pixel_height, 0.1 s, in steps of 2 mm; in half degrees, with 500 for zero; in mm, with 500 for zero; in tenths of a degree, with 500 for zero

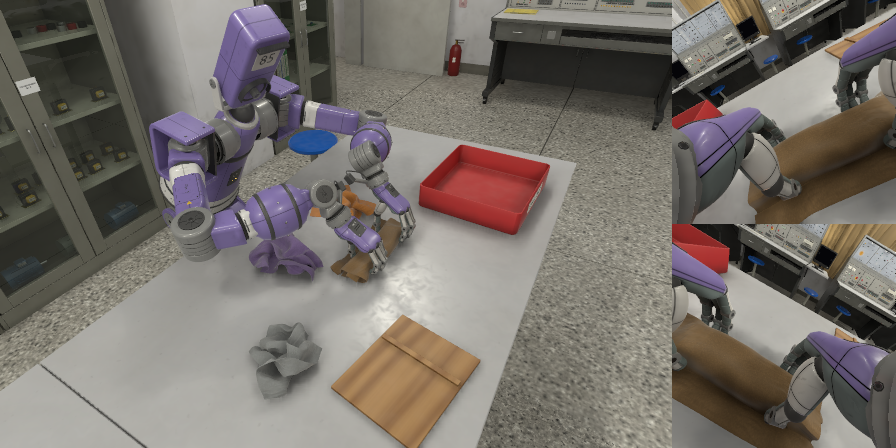R 54 720 836, 8 99 11, 85 0 -53, 57, tips 15 4 124, 21 76 125, 4 77 125, -13 73 122. L 123 722 950, -7 99 -12, -85 0 53, 58, tips 15 -10 124, 21 -83 125, 4 -82 125, -13 -77 122. Base. Camera 1543, -2 59 81, 100 4 0

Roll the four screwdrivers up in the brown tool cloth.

R367260411500500500485t500511500i500496499m500496499r500499500 L389232410500500500485t501484498i500510499m500506499r500501500 B500500500
